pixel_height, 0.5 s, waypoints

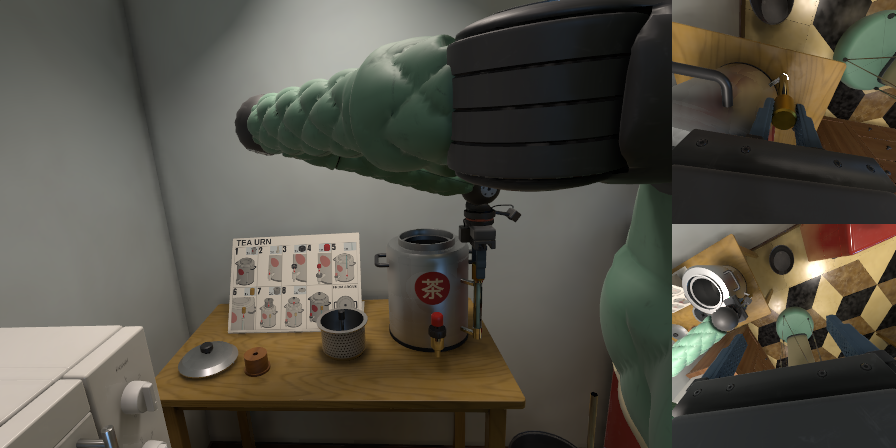R 552 -108 834, 0 100 0, 97 0 -26, 110. L 321 366 853, 0 100 0, -12 0 -99, 28. Base. Camera 595, -2 25 97, 100 8 0

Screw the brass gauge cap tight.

R597050704 L477269229500619500472 B500500500
